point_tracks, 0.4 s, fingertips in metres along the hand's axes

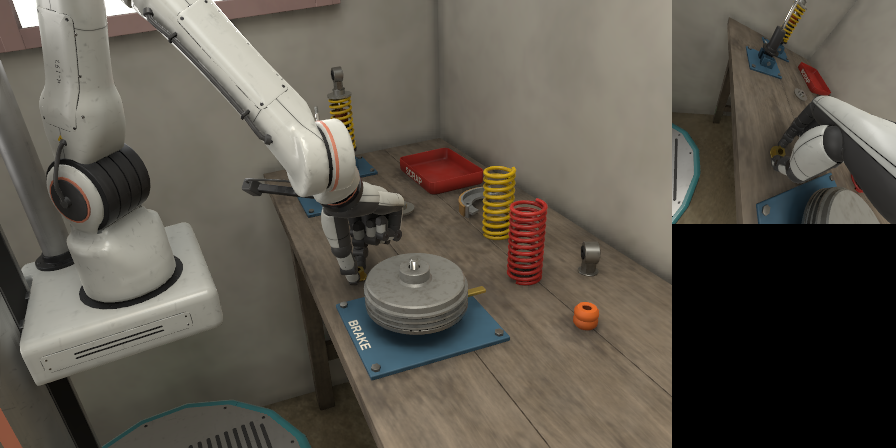R 36 71 888, 12 86 49, 35 -50 79, 6, tips 22 47 176, 23 85 179, 10 65 89, -15 61 79, -31 60 72. Base. Camera 497, -11 -88 -46
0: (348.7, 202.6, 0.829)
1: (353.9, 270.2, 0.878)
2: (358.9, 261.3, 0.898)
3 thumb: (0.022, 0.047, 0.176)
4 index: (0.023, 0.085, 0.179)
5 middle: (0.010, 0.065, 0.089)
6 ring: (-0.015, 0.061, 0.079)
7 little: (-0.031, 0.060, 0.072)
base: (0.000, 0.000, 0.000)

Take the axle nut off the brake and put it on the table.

0: (348.9, 202.9, 0.829)
1: (353.8, 271.1, 0.876)
2: (359.4, 260.9, 0.900)
3 thumb: (0.022, 0.044, 0.176)
4 index: (0.022, 0.087, 0.179)
6 ring: (-0.015, 0.062, 0.079)
